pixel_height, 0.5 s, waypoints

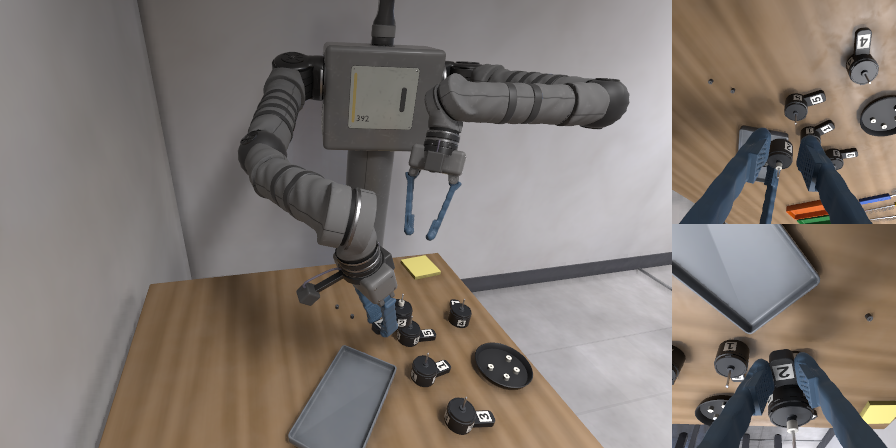R 100 458 468, 31 93 21, -55 0 84, 21. L 183 356 615, -15 93 -34, 91 0 -41, 26. Camera 560, 2 49 87, 100 -4 0

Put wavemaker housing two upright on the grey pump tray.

R354355072500539500479 L420229203500500500499
